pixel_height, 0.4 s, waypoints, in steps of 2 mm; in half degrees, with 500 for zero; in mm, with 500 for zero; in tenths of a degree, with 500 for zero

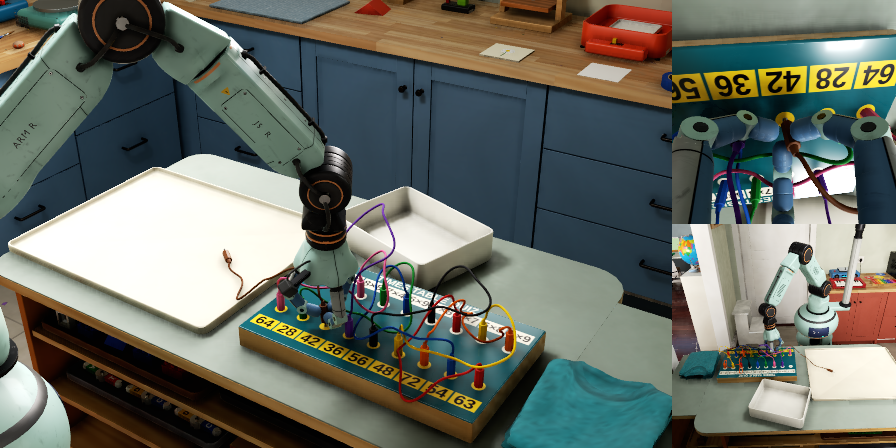R -32 806 1144, -3 99 12, -39 -12 91, 13, tips 0 -14 133, 13 7 133, -13 6 133. Base. Camera 1669, -1 49 87, 100 2 0

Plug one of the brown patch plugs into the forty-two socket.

R326316431486496495487t500500500i495499498m506499497 B500500500
